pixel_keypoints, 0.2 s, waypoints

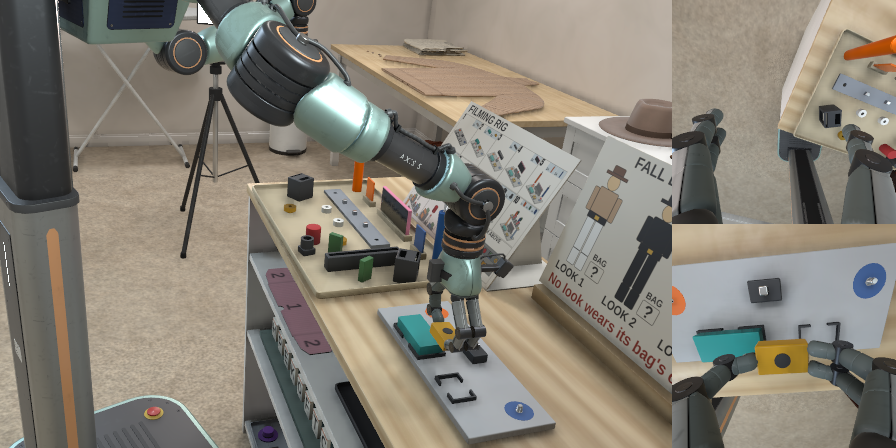R 169 171 1044, -8 91 41, 28 42 -86, 48, tips 0 -34 131, 12 30 131, -12 31 131. L -109 -319 1724, -7 91 41, 60 37 -71, 126, tips 0 75 145, 12 -74 147, -12 -74 147. Base. Camera 643, 8 -91 -41

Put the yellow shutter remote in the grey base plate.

R631599472611689467627720479t500505499i500496499m500495499 B500500500
